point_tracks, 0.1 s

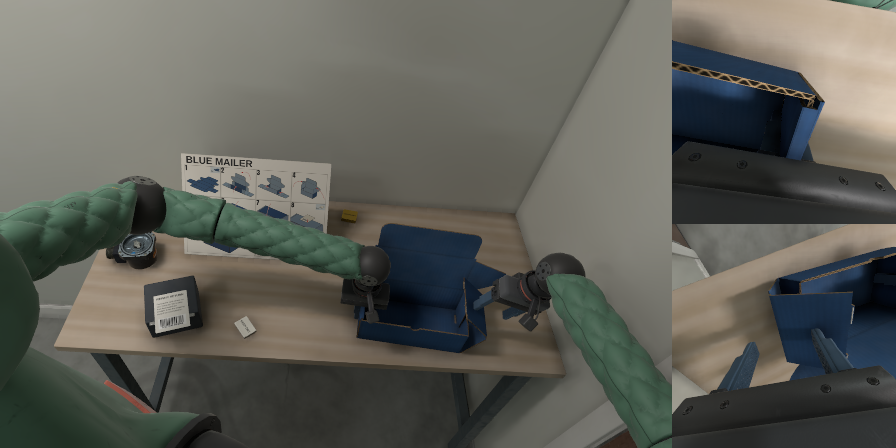R 367 199 1063, -36 48 80, -92 -32 -22, 70. L 63 230 1157, -6 66 75, -99 -14 4, 9. Base. Camera 1882, 7 -66 -75
0: (527.8, 290.0, 0.966)
1: (508.0, 313.7, 1.072)
2: (475.6, 303.0, 1.053)
10: (365.2, 287.1, 1.068)
11: (354.1, 312.5, 1.158)
12: (365.6, 314.1, 1.157)
base: (0.000, 0.000, 0.000)

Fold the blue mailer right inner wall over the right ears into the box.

0: (516.7, 297.6, 0.990)
1: (490.8, 318.9, 1.096)
2: (462.3, 306.4, 1.067)
10: (364.6, 287.5, 1.070)
11: (353.8, 312.8, 1.160)
12: (364.8, 314.3, 1.159)
